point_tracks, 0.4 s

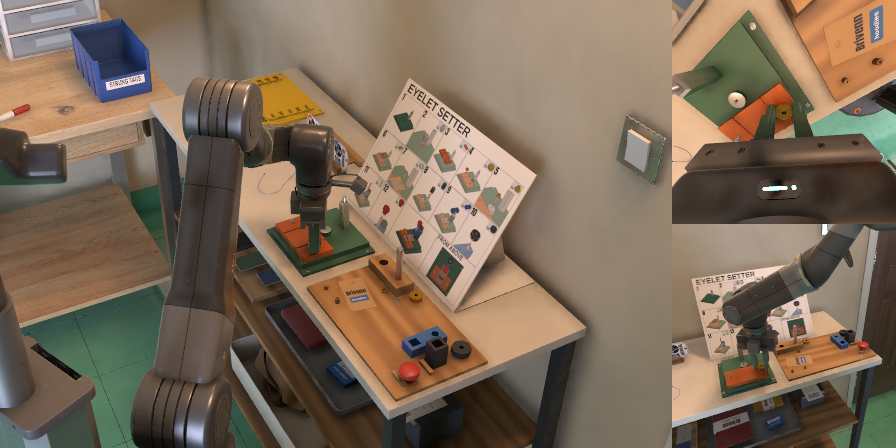R -42 36 1784, 0 80 60, -4 60 -80, 23. Base. Camera 1136, 0 -81 -59
0: (313.2, 191.3, 1.712)
1: (314.5, 234.5, 1.801)
2: (313.2, 247.9, 1.766)
base: (0.000, 0.000, 0.000)

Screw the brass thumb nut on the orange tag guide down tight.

0: (313.4, 191.3, 1.712)
1: (320.9, 238.4, 1.791)
2: (307.6, 244.1, 1.775)
